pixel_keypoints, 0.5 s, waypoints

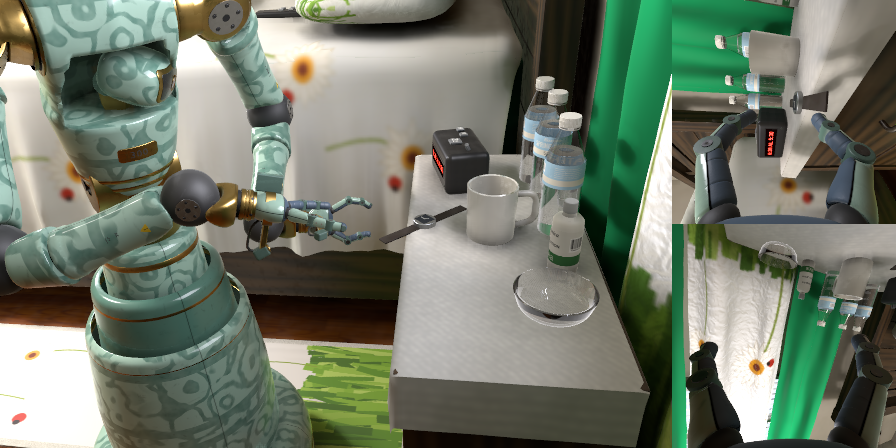R -3 -10 714, 97 12 21, -18 -25 95, 83, tips 0 -56 93, 0 55 93. L 51 -7 982, 100 -3 9, -1 90 44, 42, tips 0 27 96, 0 -26 96. Camera 526, -7 -87 -49

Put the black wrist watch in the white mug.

R399468500t500500500i500501500 L458510513528527514528477509t500500500i500500500
